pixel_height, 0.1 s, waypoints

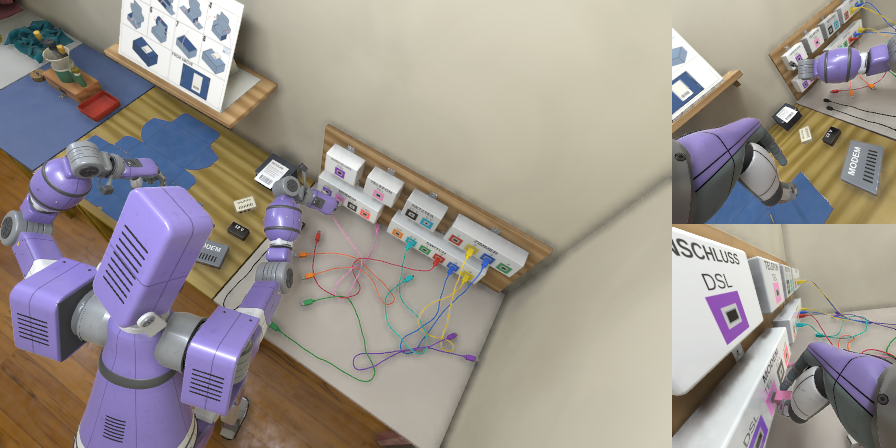R 117 1151 774, 42 73 54, 80 -2 -60, 3, tips 9 37 123, 15 66 127, 7 45 63, -11 43 56. L -437 988 664, 1 100 0, -77 0 -63, 15, tips 15 -25 124, 15 -68 125, 6 -43 75, -10 -40 67. Base. Camera 1251, 9 86 50, 99 -10 0

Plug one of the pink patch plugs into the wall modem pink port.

R334201099502499498502t500499500i500500499m500500500r500500500 L153189264500500500501t500501500i501500500m500500500r500499499 B500500500
